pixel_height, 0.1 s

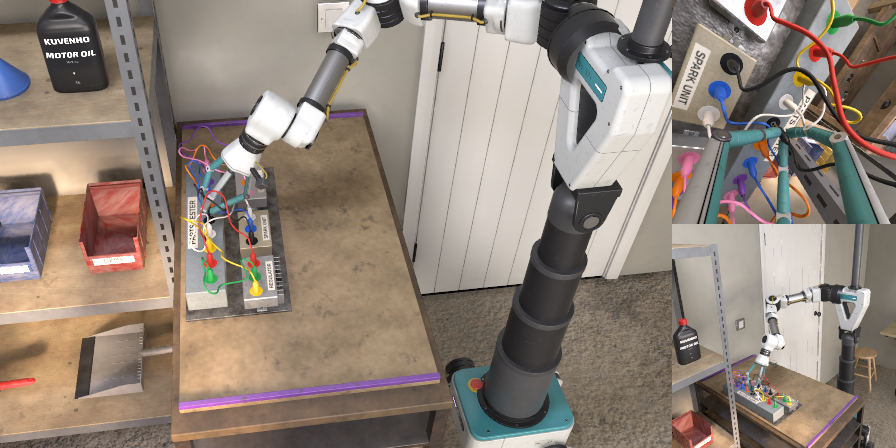R -271 1115 1191, -53 85 -7, -84 -53 -13, 9, tips 0 -12 197, 8 5 199, -10 5 199. Base. Camera 1229, 1 70 72, 100 -2 0

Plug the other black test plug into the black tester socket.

R207210105500500500491t500511496i482489492m520490492 B500500500
